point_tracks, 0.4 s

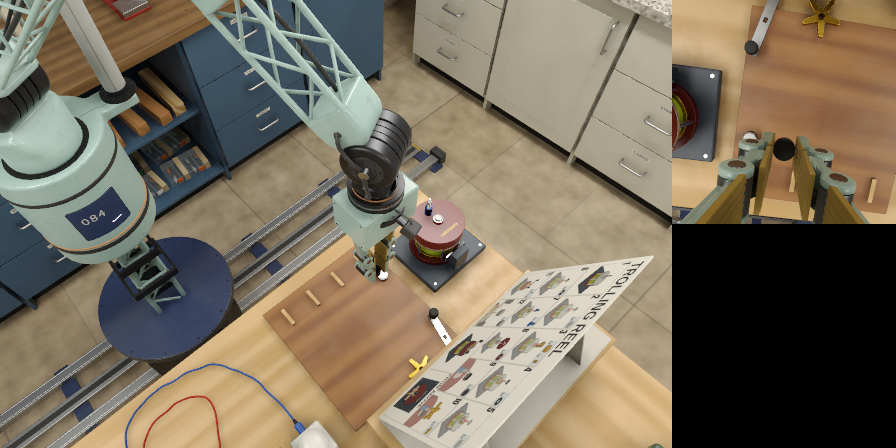R 76 82 1006, 6 56 83, -76 56 -32, 21. Camera 1056, -7 -55 -83
0: (374.2, 231.3, 0.906)
1: (381.6, 258.4, 1.012)
2: (366.0, 270.7, 0.999)

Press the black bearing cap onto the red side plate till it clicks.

0: (413.5, 192.5, 0.924)
1: (413.6, 225.6, 1.027)
2: (406.4, 231.3, 1.021)
